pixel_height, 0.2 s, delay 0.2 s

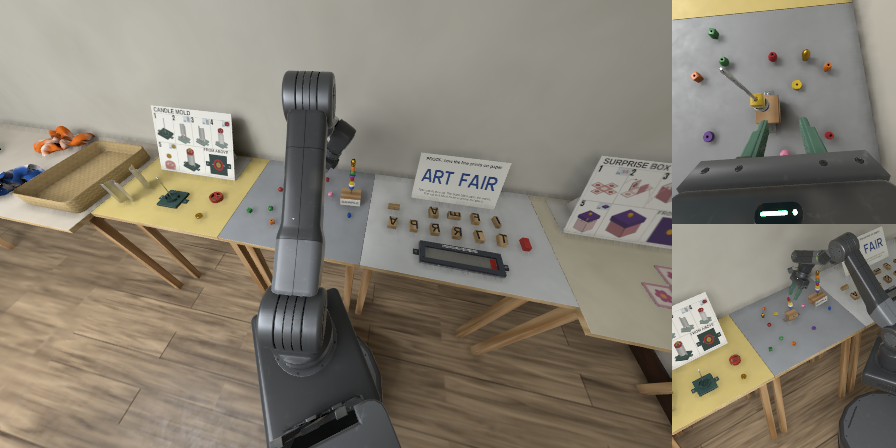R -82 617 788, -49 87 10, 20 0 98, 44. Base. Camera 733, 0 77 63, 100 0 0

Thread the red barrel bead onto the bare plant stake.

R324171074500498500500 B500500500
